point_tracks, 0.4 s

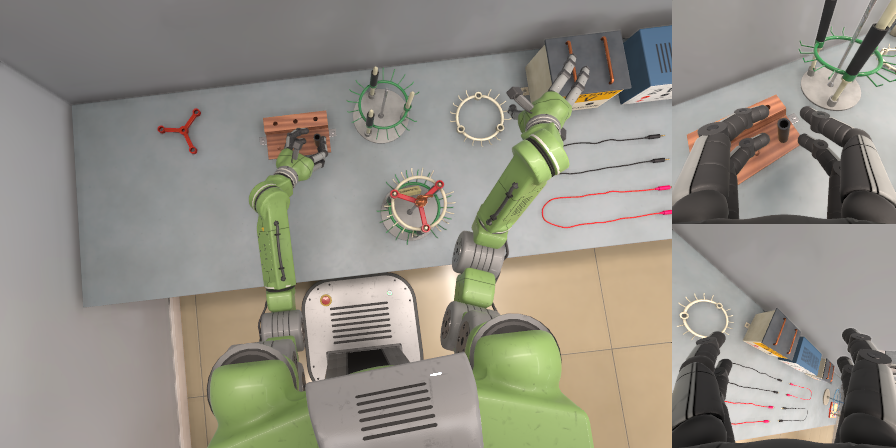R 435 -273 975, 35 -64 68, 51 -48 -71, 126, tips 18 -74 147, 18 74 147, -18 74 147, -18 -74 147. L -64 -222 1268, 37 -67 65, 90 43 -6, 34, tips 18 25 147, 18 -25 147, -18 -25 147, -18 25 147. Base. Camera 1345, -2 -11 -99
0: (542.8, 118.8, 0.893)
1: (517.9, 113.4, 1.027)
2: (576.8, 65.0, 0.923)
3: (0.018, -0.074, 0.147)
4: (0.018, 0.074, 0.147)
5: (-0.018, 0.074, 0.147)
6: (-0.018, -0.074, 0.147)
10: (292.2, 166.8, 1.190)
11: (320.2, 144.5, 1.266)
12: (302.2, 136.1, 1.269)
13: (0.018, 0.025, 0.147)
14: (0.018, -0.025, 0.147)
15: (-0.018, -0.025, 0.147)
16: (-0.018, 0.025, 0.147)
base: (0.000, 0.000, 0.000)

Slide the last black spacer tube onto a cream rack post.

0: (542.9, 118.8, 0.892)
1: (517.9, 113.4, 1.027)
2: (576.9, 65.0, 0.923)
10: (293.4, 165.5, 1.194)
11: (321.3, 143.4, 1.270)
12: (303.3, 135.0, 1.273)
15: (-0.018, -0.025, 0.146)
16: (-0.018, 0.026, 0.147)
